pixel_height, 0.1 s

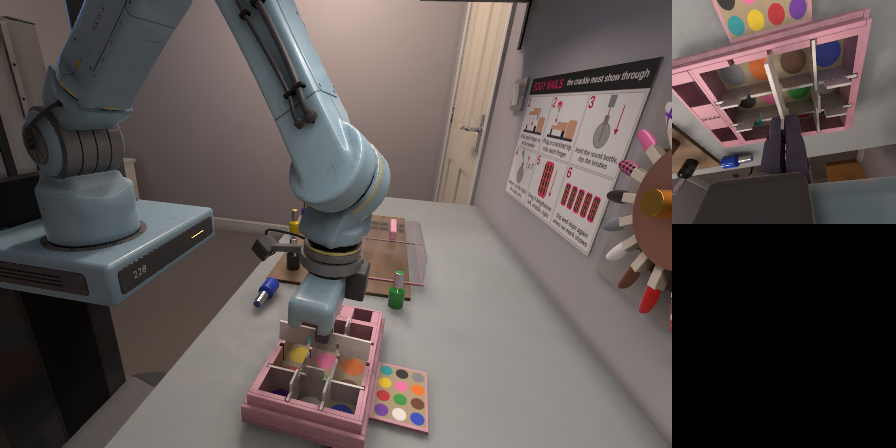R 1 262 326, -4 100 1, -24 0 -97, 2. Base. Camera 342, 2 36 93, 100 -6 0

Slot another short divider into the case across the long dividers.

R324330074500500501498 B500500500
